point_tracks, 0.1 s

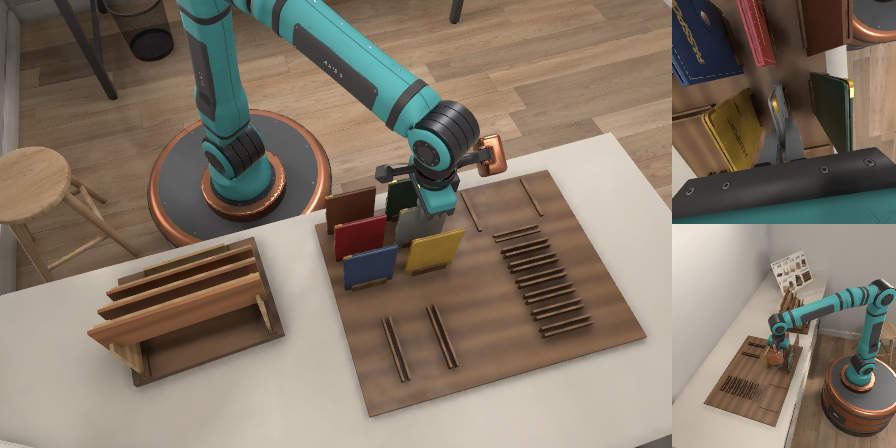R 166 -19 949, 2 51 86, -25 -83 49, 6. Base. Camera 930, -1 -50 -86
0: (432.3, 175.5, 0.846)
1: (425.2, 218.6, 0.943)
2: (420.5, 207.3, 0.955)
base: (0.000, 0.000, 0.000)

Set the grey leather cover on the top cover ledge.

0: (433.3, 171.1, 0.835)
1: (425.5, 213.8, 0.933)
2: (421.9, 205.0, 0.943)
